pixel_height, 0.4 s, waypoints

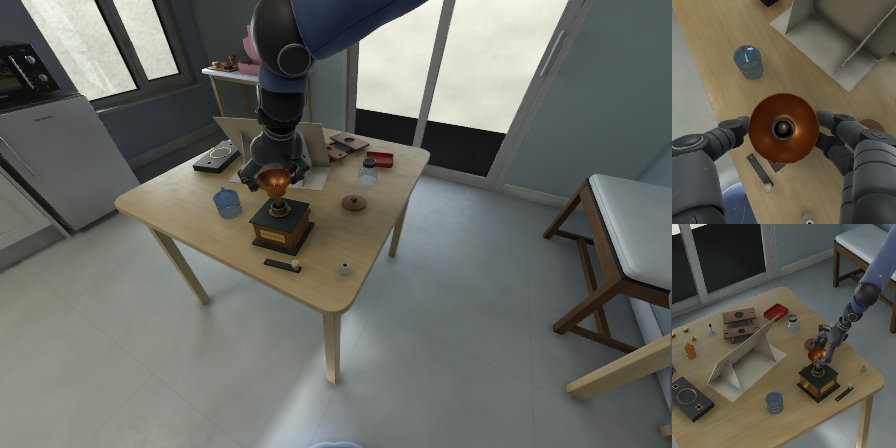R -158 351 552, -27 86 43, 85 0 53, 79, tips 0 -53 176, 15 51 178, -15 46 178. Base. Camera 553, 0 68 74, 100 0 0

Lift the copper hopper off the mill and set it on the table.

R270162247500502500485t500508499i500494499m500495499
